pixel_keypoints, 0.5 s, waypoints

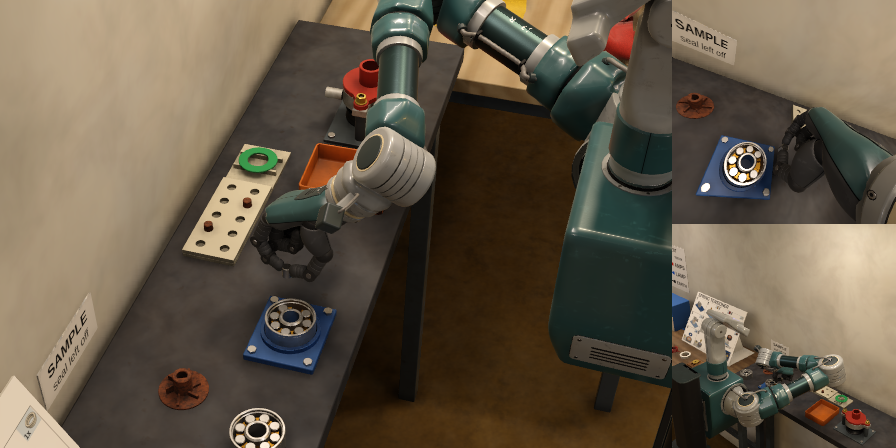R -61 61 1375, -15 81 56, -85 -39 35, 2, tips 18 34 106, 19 57 107, 6 45 64, -10 43 57, -22 41 53. Camera 1025, 1 -74 -67

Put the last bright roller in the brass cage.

R470483488465609488452602486t501503498i501497498m500500500r500500500l500500501
